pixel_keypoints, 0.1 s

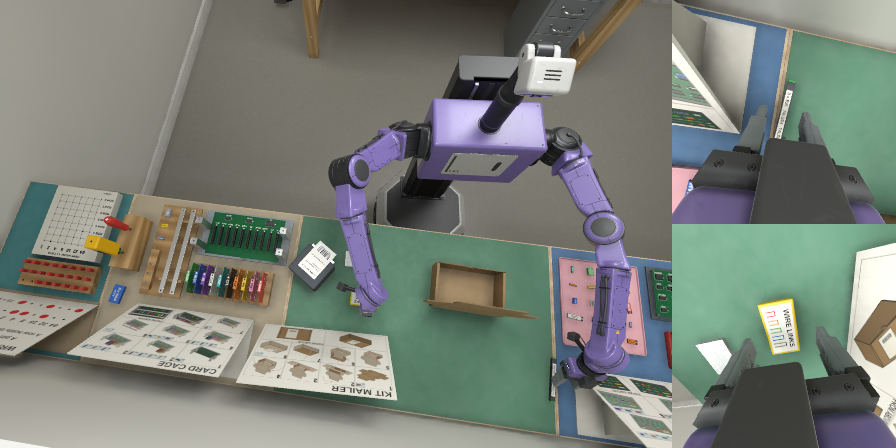R 102 252 1157, 1 29 96, -12 95 -28, 87. L 710 491 1068, -5 70 71, -99 -13 6, 47. Base. Camera 1243, -2 -29 -96

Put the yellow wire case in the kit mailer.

R531605508 L747709507713730506735736506 B500500500
